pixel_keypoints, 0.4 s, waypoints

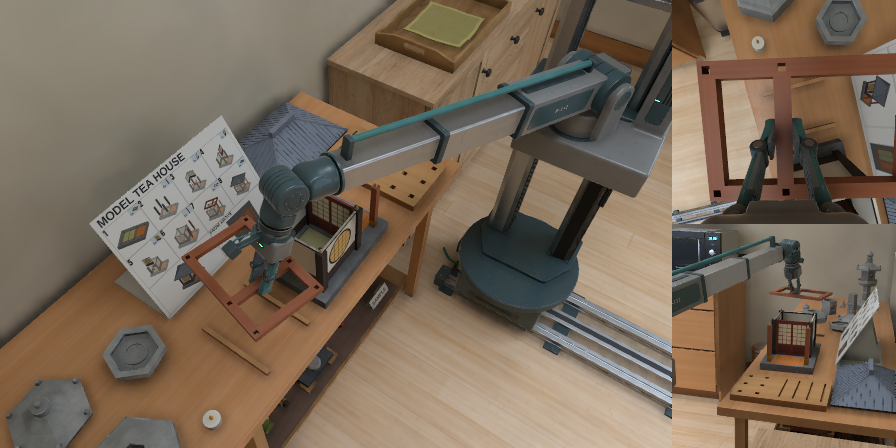R -151 117 1122, -26 78 58, -67 -57 47, 19. Base. Camera 1182, 0 -63 -78

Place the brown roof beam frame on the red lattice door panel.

R456475540456551538448547525 B500500500
